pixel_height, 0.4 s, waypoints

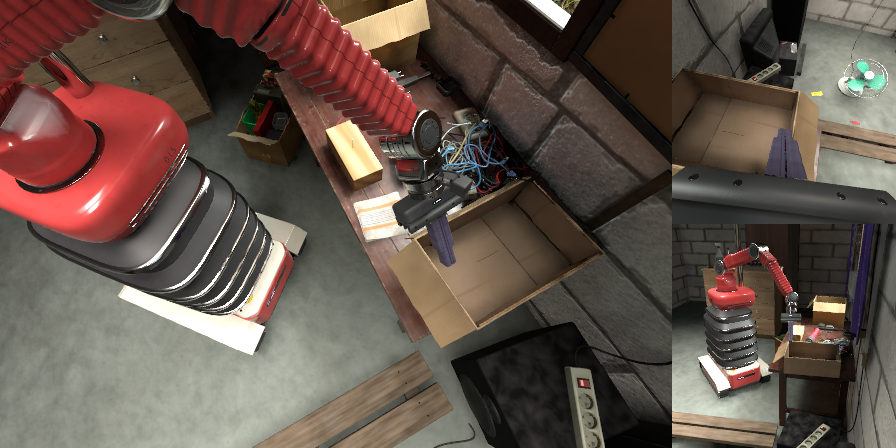R 173 630 204, 33 80 -50, -85 1 -53, 0. Camera 791, -8 91 42, 100 9 0

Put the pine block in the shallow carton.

R423221169502503501558
